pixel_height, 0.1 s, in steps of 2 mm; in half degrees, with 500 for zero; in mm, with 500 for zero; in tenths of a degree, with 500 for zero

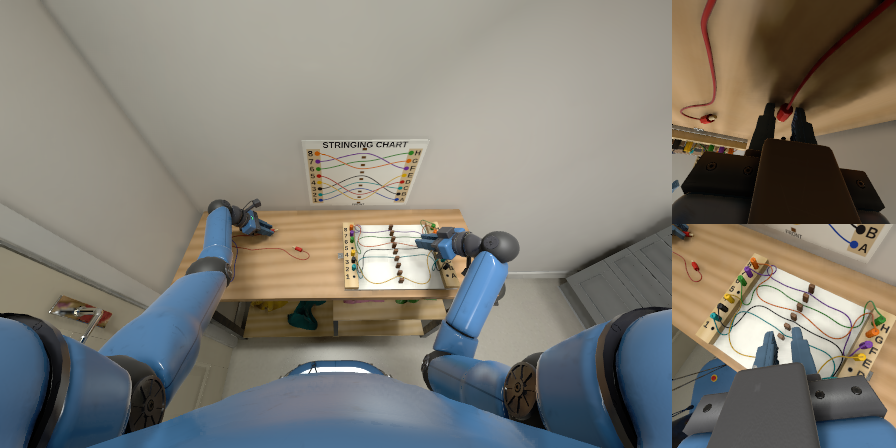R 281 611 395, -46 71 54, 76 0 65, 21. L -286 777 557, 54 82 20, -35 0 94, 24. Base. Camera 1597, 0 80 61, 100 0 0

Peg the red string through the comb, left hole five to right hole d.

R422240493 L268229410500500500476 B500500500
